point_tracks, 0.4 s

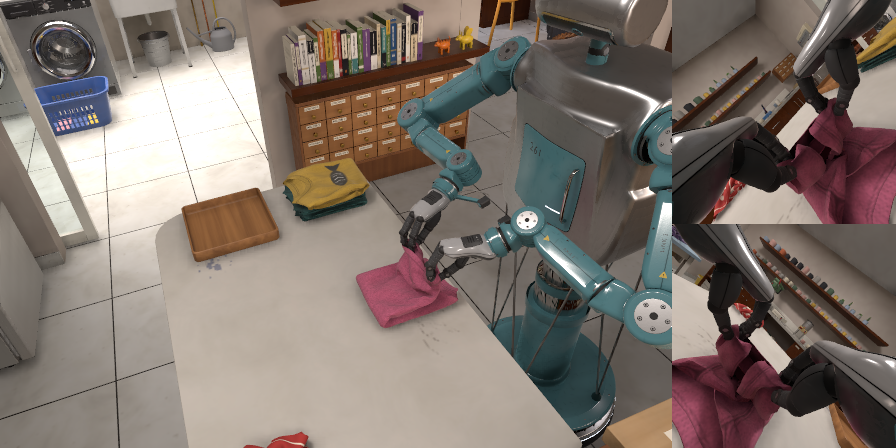R 184 50 1237, -28 89 36, -73 4 -68, 0, tips 16 42 123, 21 57 126, 4 54 124. L 225 115 1149, -37 75 54, 93 28 24, 0, tips 16 -42 123, 21 -56 125, 5 -57 125. Base. Camera 899, -7 -79 -61
0: (430.3, 198.5, 1.193)
1: (415.2, 243.9, 1.244)
2: (409.9, 244.5, 1.230)
3: (0.016, 0.042, 0.123)
4: (0.021, 0.057, 0.126)
5: (0.004, 0.054, 0.124)
10: (464.3, 235.0, 1.083)
11: (441.0, 276.5, 1.151)
12: (433.0, 274.3, 1.146)
13: (0.016, -0.042, 0.123)
14: (0.021, -0.056, 0.125)
15: (0.005, -0.057, 0.125)
base: (0.000, 0.000, 0.000)

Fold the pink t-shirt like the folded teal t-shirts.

0: (436.6, 210.5, 1.222)
1: (418.4, 254.3, 1.269)
2: (413.6, 254.5, 1.254)
3: (0.016, 0.052, 0.119)
4: (0.020, 0.047, 0.122)
5: (0.004, 0.052, 0.123)
10: (470.8, 246.8, 1.111)
11: (444.4, 286.9, 1.174)
12: (436.8, 284.1, 1.169)
13: (0.017, -0.052, 0.119)
14: (0.020, -0.047, 0.122)
15: (0.005, -0.053, 0.123)
